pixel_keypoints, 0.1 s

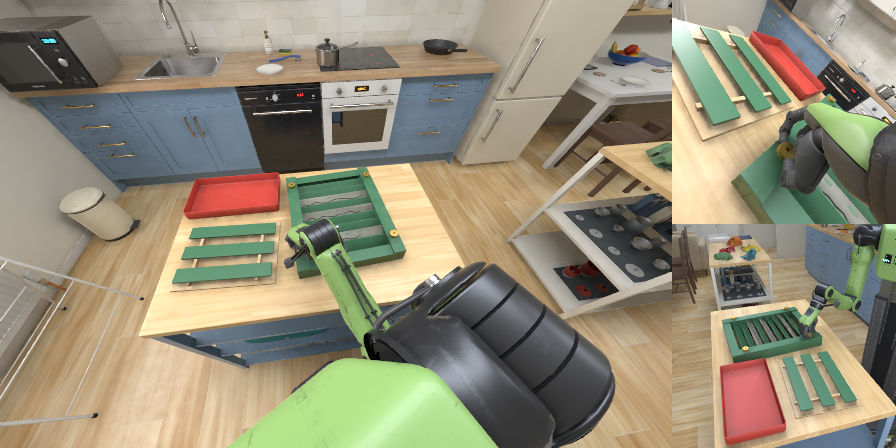R -105 87 691, 0 62 79, -55 -66 51, 6, tips 9 32 106, 26 61 108, 6 44 71, -10 41 64. Base. Head -35 52. Camera 650, 0 -62 -79

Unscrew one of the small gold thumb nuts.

R460506501466543504464538497t498504499i502497499m500500499r500500500 B500500500 E500500
